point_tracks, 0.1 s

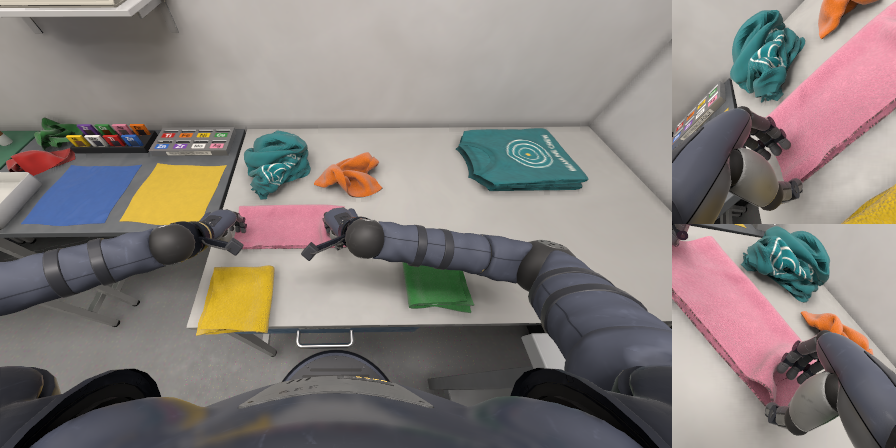R -5 36 660, -4 47 88, -35 -83 43, 37, tips 15 20 124, 21 73 125, 4 73 125, -12 73 122, -27 75 110. L -262 38 659, 1 47 88, -13 88 -46, 37, tips 15 -21 125, 21 -73 125, 4 -73 125, -12 -73 122, -28 -76 109. Base. Head 0 56. Camera 1428, 0 -56 -83
0: (334.9, 213.5, 0.554)
1: (336.8, 245.6, 0.647)
2: (329.5, 227.3, 0.672)
3: (0.015, 0.020, 0.124)
4: (0.021, 0.073, 0.125)
5: (0.004, 0.073, 0.125)
6: (-0.012, 0.073, 0.122)
7: (-0.027, 0.075, 0.110)
10: (217.6, 214.7, 0.553)
11: (233.6, 246.9, 0.645)
12: (240.3, 227.7, 0.672)
13: (0.015, -0.021, 0.125)
14: (0.021, -0.073, 0.125)
15: (0.004, -0.073, 0.125)
16: (-0.012, -0.073, 0.122)
17: (-0.028, -0.076, 0.109)
base: (0.000, 0.000, 0.000)
head: (-0.001, 0.976)

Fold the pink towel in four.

0: (335.3, 210.5, 0.539)
1: (338.2, 245.1, 0.629)
2: (330.0, 226.8, 0.656)
6: (-0.012, 0.074, 0.122)
10: (212.9, 211.6, 0.537)
11: (229.4, 246.7, 0.626)
12: (236.9, 227.2, 0.655)
13: (0.015, -0.020, 0.124)
16: (-0.012, -0.073, 0.121)
